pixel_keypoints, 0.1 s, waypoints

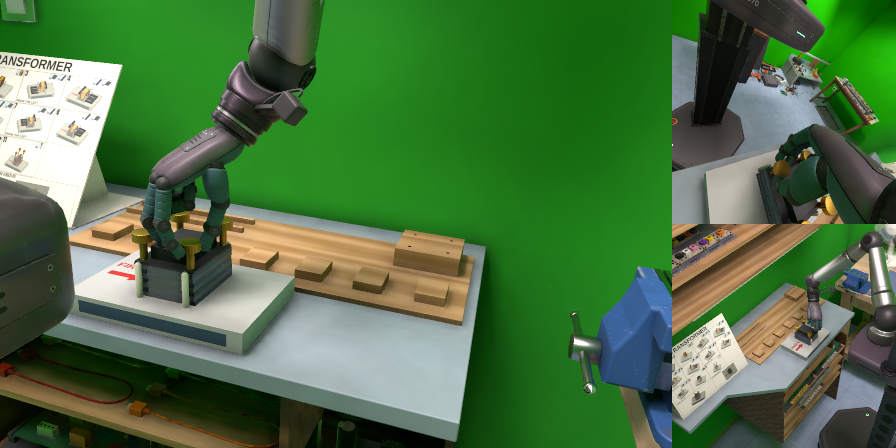R -170 22 642, -6 93 35, -90 10 -42, 17, tips 14 31 124, 24 63 125, 6 63 124, -10 41 62, -21 40 57. Base. Camera 361, 6 -94 -34

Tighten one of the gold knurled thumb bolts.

R352376498364528486345528508t504522492i498487496m500489496r500500499l500500499 B499499500
